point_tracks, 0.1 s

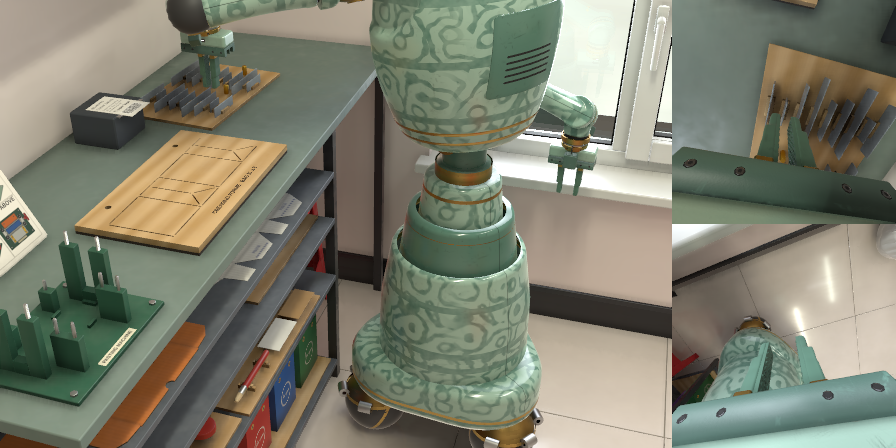R 586 -90 2247, 0 85 52, 92 21 -34, 30. L -284 -324 2020, 2 85 53, -93 -18 33, 12. Base. Camera 1652, -2 -85 -52
0: (573.3, 144.8, 2.184)
1: (556.8, 185.6, 2.255)
2: (576.7, 189.4, 2.238)
10: (205.1, 29.8, 1.957)
11: (204.1, 79.8, 2.025)
12: (216.3, 81.6, 2.015)
base: (0.000, 0.000, 0.000)

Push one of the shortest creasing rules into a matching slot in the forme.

0: (573.2, 144.8, 2.185)
1: (556.7, 185.6, 2.255)
2: (576.6, 189.4, 2.238)
10: (206.8, 39.7, 1.974)
11: (205.8, 88.9, 2.042)
12: (217.8, 90.8, 2.032)
